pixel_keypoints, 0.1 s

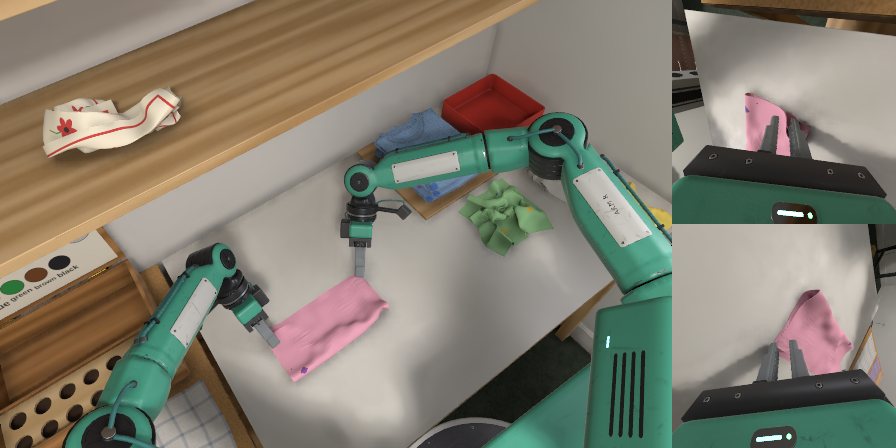R 53 102 1042, -2 95 30, -9 29 -95, 16. L -135 237 962, 48 77 43, -44 -21 87, 16. Base. Camera 938, -7 -58 -81

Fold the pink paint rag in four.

R525479495523551500522562491 L397599493427653498433666489 B500500500
